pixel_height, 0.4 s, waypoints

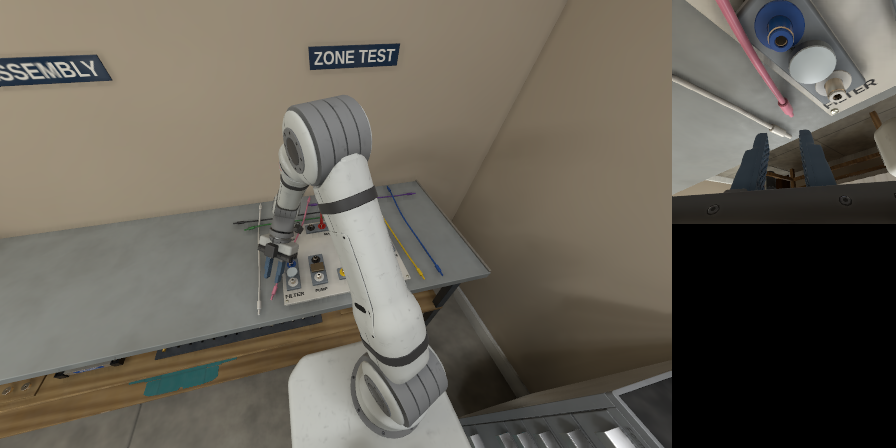R -194 607 364, -24 82 -53, 91 -1 -42, 28. Base. Head -13 46. Camera 675, 0 72 70, 100 0 0

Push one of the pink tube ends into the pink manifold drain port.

R273277069509519497500 B500500500
